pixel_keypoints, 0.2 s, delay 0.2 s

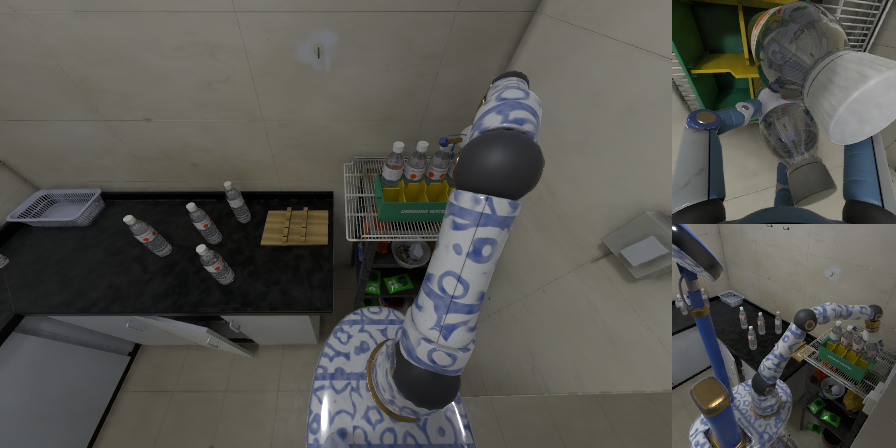R 399 -191 712, 13 37 92, 44 -85 28, 56, tips 0 -36 146, 32 19 146, -30 18 146. Base. Head 0 52. Camera 850, 0 -62 -78

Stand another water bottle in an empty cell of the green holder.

R641370503620422506626399500t500505499i487496496m510497497 B500500500 E499500
